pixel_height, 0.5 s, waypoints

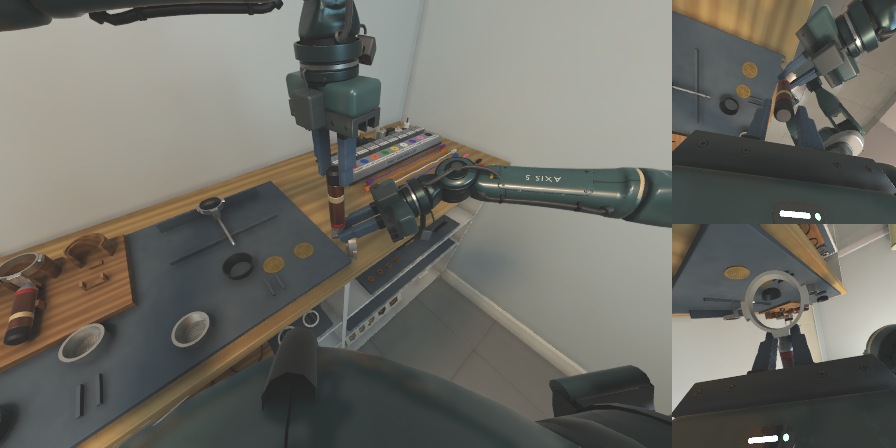R 16 304 296, -89 43 -14, 15 0 -99, 20. L -1 176 292, 4 100 1, 70 -2 -71, 34. Base. Camera 455, 0 70 72, 100 0 0

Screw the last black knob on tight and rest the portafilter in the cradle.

R343229152500500500480 L335171279495371498500 B500500500
